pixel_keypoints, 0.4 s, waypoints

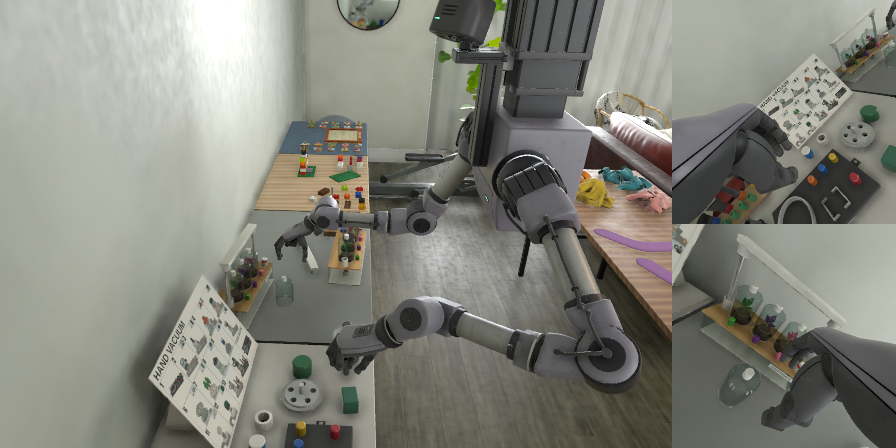R -154 116 1777, -8 89 45, -99 -13 8, 70, tips 15 4 125, 24 90 126, 5 89 125, -11 40 66, -27 38 59. L 29 303 1082, -17 85 50, 94 30 -18, 23, tips 15 -28 124, 22 -66 125, 5 -66 125, -11 -40 66, -27 -38 60. Base. Camera 1092, 1 -89 -46

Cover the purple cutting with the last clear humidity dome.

R446523489461571487434566493t500500500i500500500r500500500l500500500 L524646500523715500502702501t500500500i500501500m500500500r500500500l500500500 B500500500
